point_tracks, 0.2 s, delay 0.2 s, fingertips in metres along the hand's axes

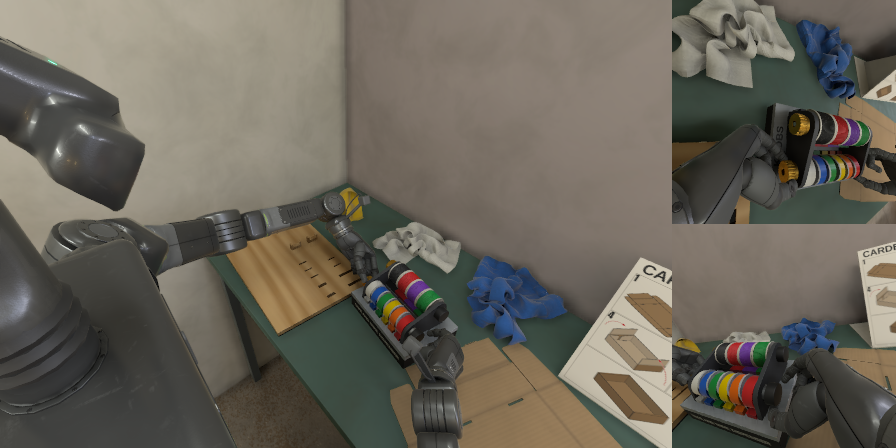R 187 255 761, -28 8 96, 86 -41 29, 25, tips 15 19 124, 15 75 125, 6 44 74, -10 40 66, -21 39 59. L 87 146 909, 14 83 -54, -64 -34 -69, 15, tips 15 -26 124, 15 -67 125, 6 -45 62, -10 -43 56, -22 -42 51. Base. Camera 741, -3 -80 -60
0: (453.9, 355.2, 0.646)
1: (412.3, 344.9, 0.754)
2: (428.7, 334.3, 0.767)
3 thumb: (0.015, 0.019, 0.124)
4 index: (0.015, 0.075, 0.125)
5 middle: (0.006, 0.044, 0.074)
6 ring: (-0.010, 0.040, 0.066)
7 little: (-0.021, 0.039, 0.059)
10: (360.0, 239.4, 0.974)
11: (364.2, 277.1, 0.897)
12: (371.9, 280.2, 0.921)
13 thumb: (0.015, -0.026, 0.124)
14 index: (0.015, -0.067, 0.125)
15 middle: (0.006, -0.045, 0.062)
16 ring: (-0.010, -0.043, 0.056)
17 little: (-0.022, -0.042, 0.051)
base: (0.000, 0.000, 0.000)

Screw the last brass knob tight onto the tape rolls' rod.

0: (435.3, 356.4, 0.646)
1: (409.8, 344.0, 0.764)
2: (425.0, 330.3, 0.767)
4 index: (0.015, 0.074, 0.125)
6 ring: (-0.010, 0.040, 0.065)
10: (360.0, 239.5, 0.974)
11: (365.9, 277.9, 0.902)
12: (370.3, 279.7, 0.916)
13 thumb: (0.016, -0.046, 0.118)
14 index: (0.018, -0.048, 0.120)
16 ring: (-0.010, -0.042, 0.056)
17 little: (-0.021, -0.041, 0.052)
